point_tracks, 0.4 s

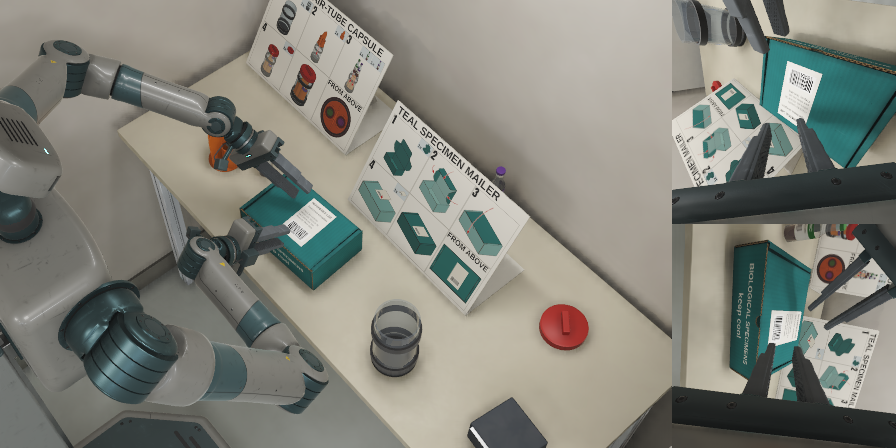R -125 28 2105, 59 -16 79, 41 -79 -46, 27. L -84 -80 2169, 67 59 45, -66 19 73, 40. Base. Camera 2697, -1 -55 -83
0: (243.2, 245.1, 2.010)
1: (274.9, 243.7, 2.116)
2: (283.1, 227.2, 2.094)
10: (261.9, 155.4, 2.115)
11: (290.4, 190.9, 2.191)
12: (306.9, 185.3, 2.147)
base: (0.000, 0.000, 0.000)

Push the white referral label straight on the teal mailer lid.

0: (233.3, 258.9, 1.920)
1: (263.6, 263.9, 2.036)
2: (279.2, 231.2, 1.994)
10: (226.1, 123.8, 2.078)
11: (252.4, 162.7, 2.165)
12: (276.4, 153.4, 2.098)
